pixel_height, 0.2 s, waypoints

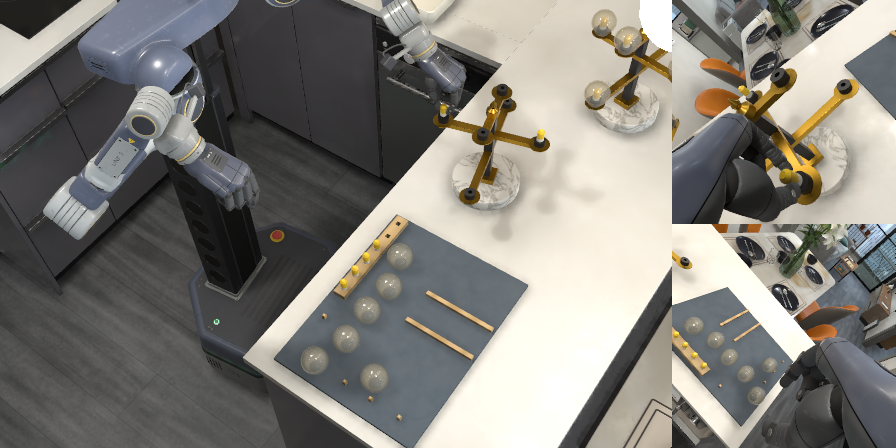R -272 1204 955, 0 100 0, 94 0 -35, 24, tips 15 20 125, 15 74 126, 6 44 75, -10 40 66, -21 40 59. L 136 1387 1333, 1 100 -1, -84 2 54, 3, tips 15 -34 124, 16 -59 126, 6 -45 63, -10 -43 56, -22 -41 51. Base. Camera 1614, -6 80 59, 100 8 0

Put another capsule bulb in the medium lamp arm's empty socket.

R236198411501501499500t501501500i499500500m500500500r500499500l500500500 L443108223501499501502t500502500i500498500m500500501r500500500l501501501 B500500500
